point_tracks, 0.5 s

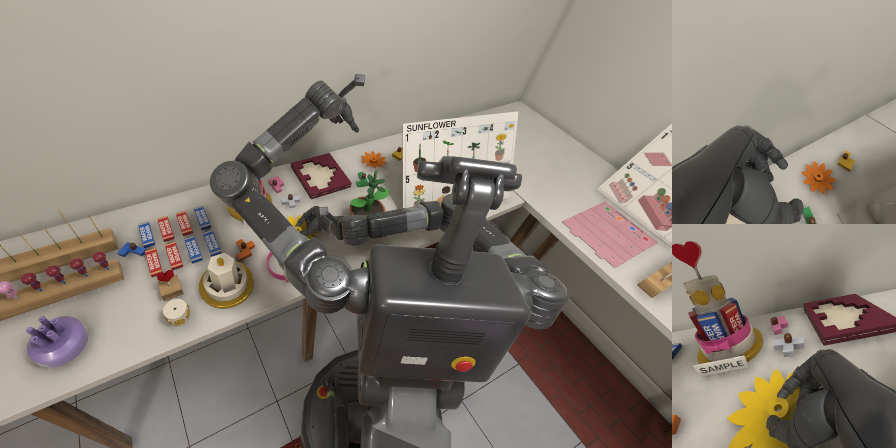R -113 15 1111, -76 44 47, -6 -77 63, 11, tips 16 28 124, 16 62 126, 7 44 68, -10 40 60, -21 40 54. L 53 -309 1104, 50 44 74, 24 75 -61, 24, tips 15 -20 125, 15 -74 126, 7 -43 74, -10 -40 66, -21 -39 59. Base. Camera 886, 8 -64 -76
0: (327.5, 209.9, 1.055)
1: (298.2, 231.7, 1.102)
2: (298.3, 224.0, 1.121)
3: (0.016, 0.028, 0.124)
4: (0.016, 0.062, 0.126)
5: (0.007, 0.044, 0.068)
6: (-0.010, 0.040, 0.060)
7: (-0.021, 0.040, 0.054)
10: (332.3, 94.4, 1.014)
11: (354.2, 126.4, 1.090)
12: (350.4, 118.1, 1.117)
13: (0.015, -0.020, 0.125)
14: (0.015, -0.074, 0.126)
15: (0.007, -0.043, 0.074)
16: (-0.010, -0.040, 0.066)
17: (-0.021, -0.039, 0.059)
base: (0.000, 0.000, 0.000)

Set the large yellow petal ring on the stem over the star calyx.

0: (333.5, 190.0, 0.992)
1: (302.0, 212.1, 1.043)
2: (302.1, 207.0, 1.056)
3: (0.015, 0.034, 0.123)
4: (0.016, 0.056, 0.124)
5: (0.006, 0.044, 0.066)
6: (-0.010, 0.041, 0.057)
7: (-0.021, 0.040, 0.053)
10: (332.3, 94.4, 1.014)
11: (354.2, 126.3, 1.090)
12: (350.3, 118.0, 1.117)
13: (0.015, -0.019, 0.125)
17: (-0.021, -0.040, 0.059)
